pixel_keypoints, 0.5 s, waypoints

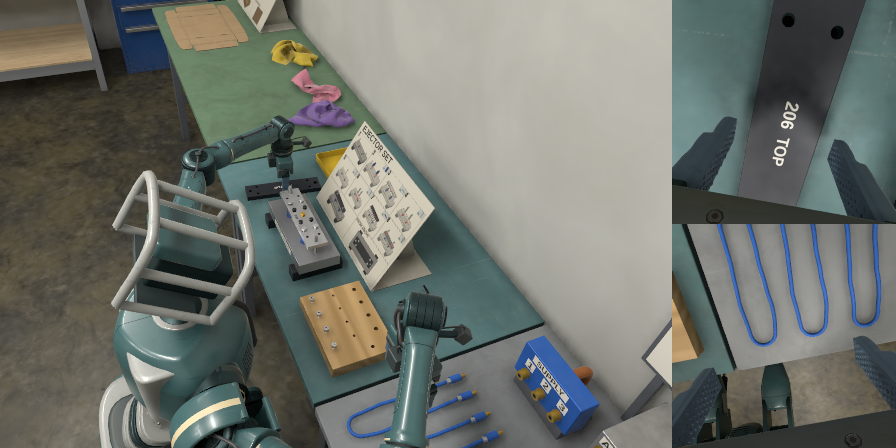R 131 294 1004, -5 73 69, 40 64 -66, 110. L -173 -136 1754, -5 73 68, 26 67 -70, 76. Base. Camera 1140, 5 -73 -68

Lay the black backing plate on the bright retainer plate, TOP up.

R578678500 L446399507449457507444430507 B500500500
